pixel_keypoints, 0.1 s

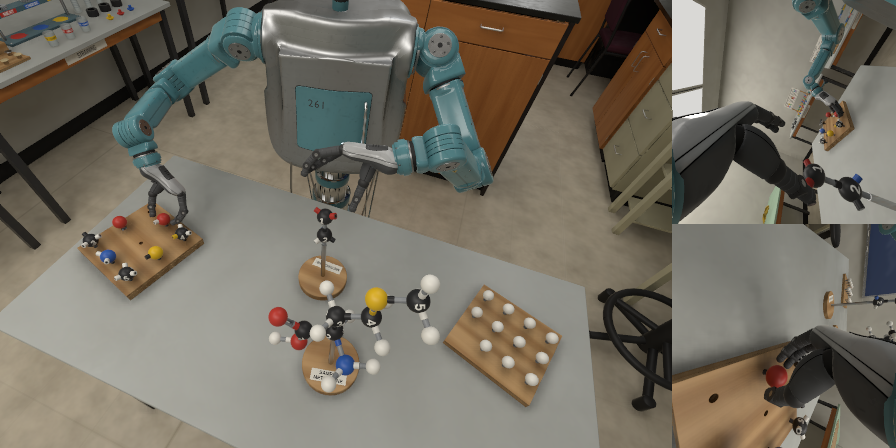R -460 -22 931, -33 90 29, 94 32 9, 43, tips 15 18 125, 24 76 126, 7 76 126. L -10 -70 683, -63 68 39, 77 60 19, 96, tips 15 12 123, 24 -105 124, 6 -106 125. Base. Camera 779, 5 -64 -77

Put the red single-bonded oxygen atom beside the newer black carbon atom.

R337425500318482501338492500t500507500i500494500m500494500 Lt500500500i500501500m500499500 B500500500
